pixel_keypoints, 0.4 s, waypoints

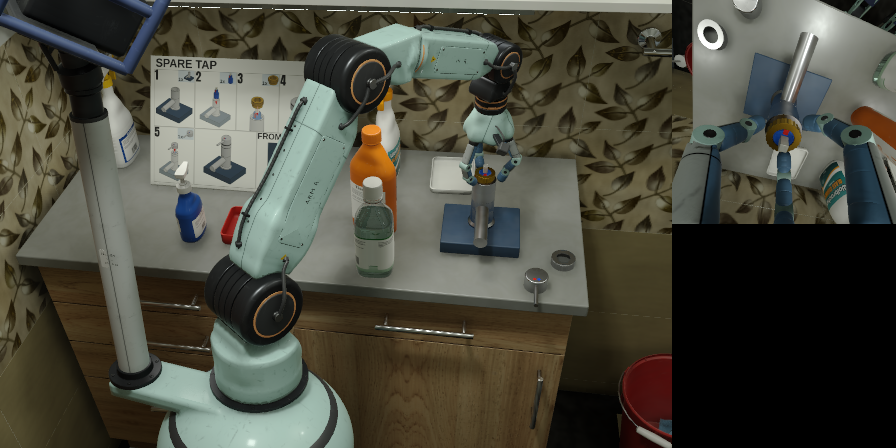R 297 -103 1520, 6 76 64, -92 -20 33, 50, tips 0 -33 147, 28 16 147, -28 16 147. Camera 1069, -6 -77 -64

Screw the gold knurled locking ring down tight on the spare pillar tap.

R651345500657420508637423493t500513500i485492500m515492500
